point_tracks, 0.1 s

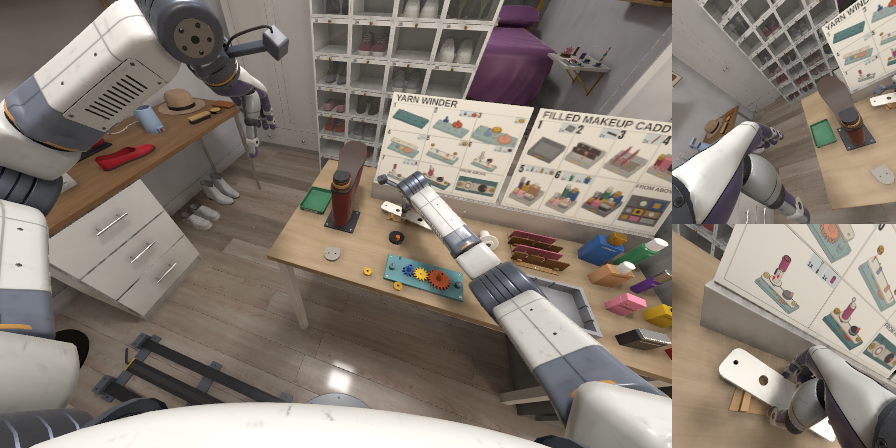R 261 -40 826, 0 67 74, 57 -61 55, 27, tips 15 17 124, 15 74 126, 7 44 66, -10 40 58, -21 39 53. L -154 -183 468, 0 67 74, -7 74 -67, 96, tips 15 12 123, 21 -106 124, 4 -106 125, -13 -107 122, -28 -104 102. Base. Camera 611, 0 -67 -74
0: (414.4, 186.5, 0.736)
1: (403.1, 216.0, 0.813)
2: (408.2, 208.5, 0.839)
3: (0.015, 0.017, 0.124)
4: (0.015, 0.074, 0.126)
5: (0.007, 0.044, 0.066)
6: (-0.010, 0.040, 0.058)
7: (-0.021, 0.039, 0.053)
10: (243.8, 67.4, 0.379)
11: (252.4, 150.1, 0.429)
12: (268.6, 123.2, 0.506)
13: (0.015, 0.012, 0.123)
14: (0.021, -0.106, 0.124)
15: (0.004, -0.106, 0.125)
16: (-0.013, -0.107, 0.122)
17: (-0.028, -0.104, 0.102)
base: (0.000, 0.000, 0.000)

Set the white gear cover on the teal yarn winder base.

0: (415.9, 184.1, 0.723)
1: (405.1, 213.1, 0.803)
2: (408.6, 207.9, 0.821)
3: (0.016, 0.035, 0.121)
4: (0.017, 0.055, 0.122)
5: (0.007, 0.044, 0.064)
6: (-0.010, 0.041, 0.058)
7: (-0.021, 0.040, 0.052)
